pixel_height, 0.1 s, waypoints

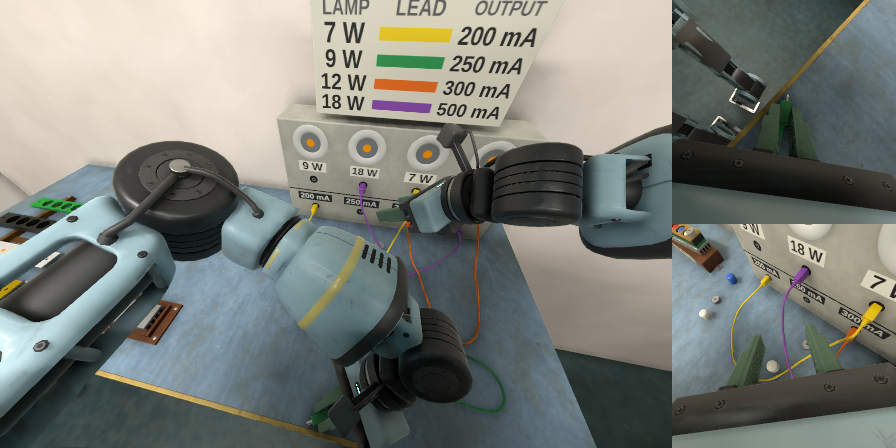R 108 280 313, -46 66 59, 79 0 61, 49. L -16 446 34, -59 78 -20, -33 0 95, 12. Base. Head 0 46. Camera 462, 0 72 70, 100 0 0

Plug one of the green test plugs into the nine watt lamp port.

R392210178500497500500 L324414017500499499488 B500499500 E500499
